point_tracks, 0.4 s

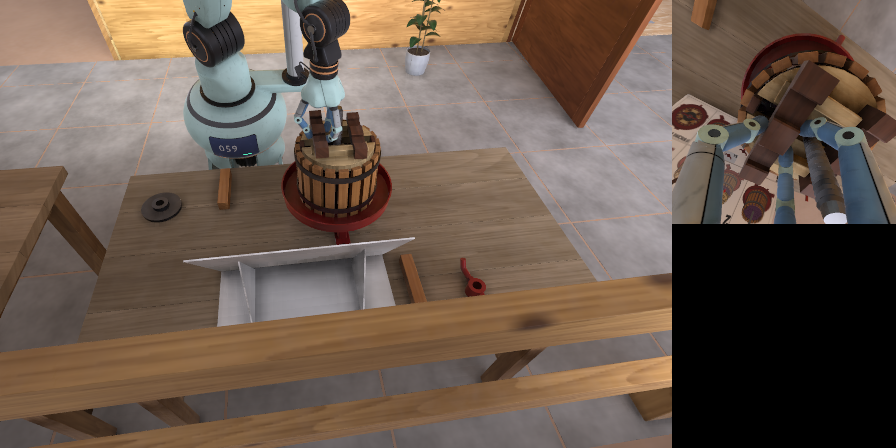R -34 -220 892, -6 65 76, 99 -8 14, 34, tips 0 -29 147, 19 14 145, -18 13 145. Base. Camera 809, 2 -65 -76
0: (322.3, 85.3, 0.800)
1: (309.7, 132.0, 0.888)
2: (331.8, 131.0, 0.895)
3: (0.000, -0.029, 0.147)
4: (0.019, 0.014, 0.145)
5: (-0.018, 0.013, 0.145)
base: (0.000, 0.000, 0.000)

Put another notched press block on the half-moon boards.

0: (323.5, 88.0, 0.806)
1: (314.1, 134.1, 0.894)
2: (329.8, 133.4, 0.900)
3: (0.000, -0.021, 0.144)
4: (0.017, 0.010, 0.144)
5: (-0.017, 0.008, 0.144)
